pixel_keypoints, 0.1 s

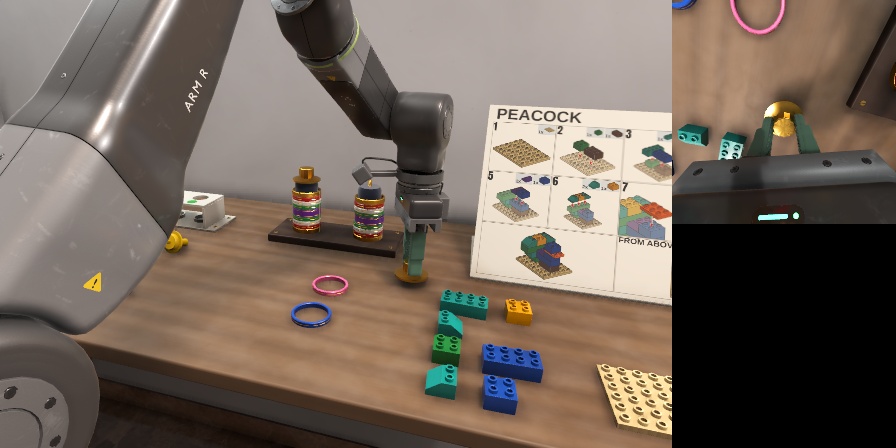R 121 61 720, -2 94 35, -7 -35 93, 27. Base. Camera 344, 2 -94 -35

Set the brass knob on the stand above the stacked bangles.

R581404488578522495570509483 B500500500
